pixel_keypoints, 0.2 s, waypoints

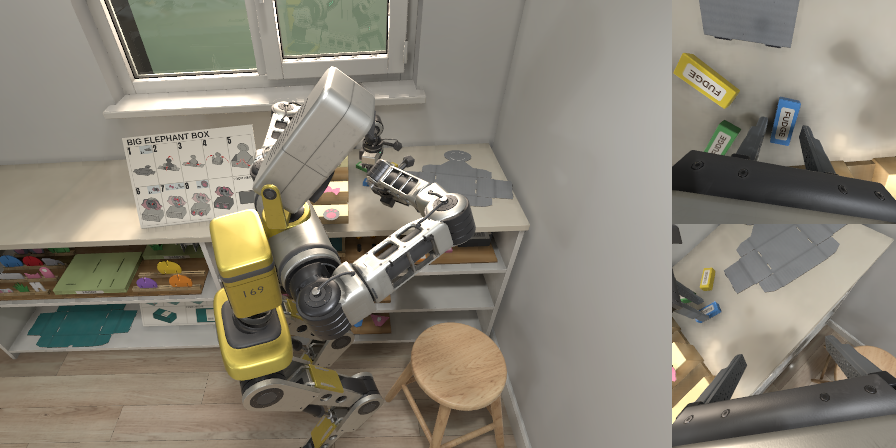R 195 -67 1246, 38 28 88, 81 36 -46, 110. L 132 -168 1502, 5 74 67, -34 64 -68, 45. Base. Camera 923, -5 -74 -67

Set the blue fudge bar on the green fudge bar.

R553444500 L536394508534442510538429505
